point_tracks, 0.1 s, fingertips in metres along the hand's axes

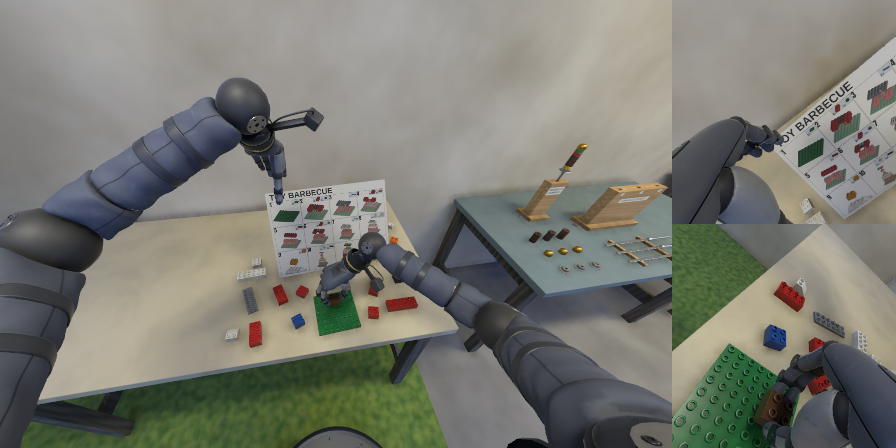R -5 227 687, 0 75 66, -98 13 -16, 26, tips 15 26 124, 23 67 125, 6 67 125, -10 43 56, -22 42 51. L -133 -93 533, 0 75 66, 13 66 -74, 96, tips 15 12 123, 21 -106 124, 4 -106 125, -13 -107 122, -28 -104 102. Base. Head -8 41. Camera 679, 0 -75 -66
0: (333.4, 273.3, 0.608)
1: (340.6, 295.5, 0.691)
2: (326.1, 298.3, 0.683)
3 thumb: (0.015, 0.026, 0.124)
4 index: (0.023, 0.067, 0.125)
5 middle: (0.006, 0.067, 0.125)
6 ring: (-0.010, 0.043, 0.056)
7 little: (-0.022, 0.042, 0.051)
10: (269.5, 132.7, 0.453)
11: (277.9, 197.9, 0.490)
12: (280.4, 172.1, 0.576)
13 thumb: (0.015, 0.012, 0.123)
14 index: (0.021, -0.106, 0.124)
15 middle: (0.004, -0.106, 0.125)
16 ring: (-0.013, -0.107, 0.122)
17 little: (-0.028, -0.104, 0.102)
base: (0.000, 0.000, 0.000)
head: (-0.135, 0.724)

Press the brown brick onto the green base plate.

0: (333.7, 274.0, 0.610)
1: (338.5, 296.6, 0.691)
2: (328.7, 298.5, 0.686)
3 thumb: (0.018, 0.054, 0.114)
4 index: (0.022, 0.051, 0.120)
5 middle: (0.005, 0.052, 0.119)
6 ring: (-0.011, 0.042, 0.056)
7 little: (-0.021, 0.041, 0.052)
10: (269.5, 132.6, 0.453)
11: (277.9, 197.9, 0.490)
12: (280.4, 172.1, 0.576)
